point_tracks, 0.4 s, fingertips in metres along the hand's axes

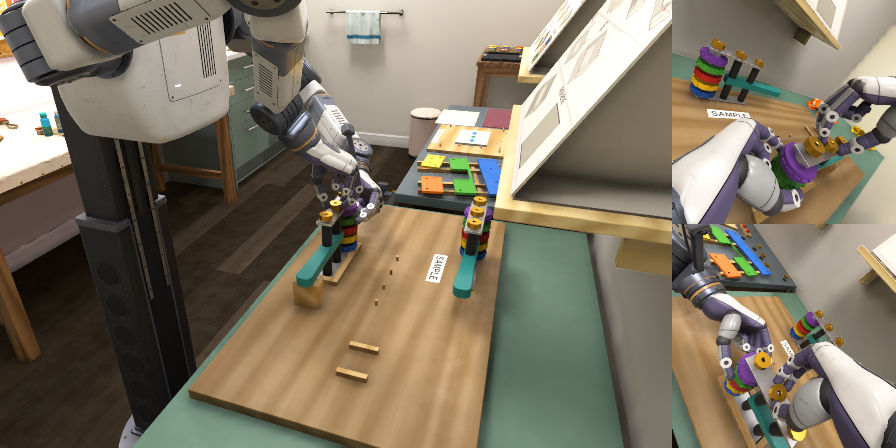R 0 -44 959, 1 88 47, 98 -10 17, 18, tips 14 28 124, 24 61 126, 6 61 125, -10 41 58, -22 41 52. L 24 -18 1033, -54 67 -52, -82 -26 51, 32, tips 15 -13 124, 16 -76 125, 6 -45 63, -10 -43 56, -22 -42 51. Base. Camera 567, -1 -89 -46
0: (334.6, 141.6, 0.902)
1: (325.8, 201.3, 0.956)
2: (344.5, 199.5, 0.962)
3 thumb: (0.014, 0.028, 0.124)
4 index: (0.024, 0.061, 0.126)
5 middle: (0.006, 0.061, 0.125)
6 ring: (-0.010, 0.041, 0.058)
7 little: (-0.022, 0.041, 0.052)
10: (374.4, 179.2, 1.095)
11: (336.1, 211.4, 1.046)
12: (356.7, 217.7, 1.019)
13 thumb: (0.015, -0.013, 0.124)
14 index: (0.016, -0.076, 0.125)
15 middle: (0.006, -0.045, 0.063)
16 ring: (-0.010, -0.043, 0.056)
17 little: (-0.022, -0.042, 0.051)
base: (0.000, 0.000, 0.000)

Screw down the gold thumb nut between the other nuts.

0: (333.7, 141.3, 0.905)
1: (328.6, 200.7, 0.959)
2: (340.1, 199.8, 0.962)
3 thumb: (0.016, 0.037, 0.122)
4 index: (0.023, 0.056, 0.125)
5 middle: (0.006, 0.058, 0.124)
6 ring: (-0.010, 0.041, 0.059)
10: (374.3, 179.2, 1.095)
11: (338.8, 212.3, 1.043)
12: (353.6, 216.8, 1.023)
13 thumb: (0.015, -0.030, 0.122)
14 index: (0.017, -0.061, 0.122)
17 little: (-0.021, -0.042, 0.052)
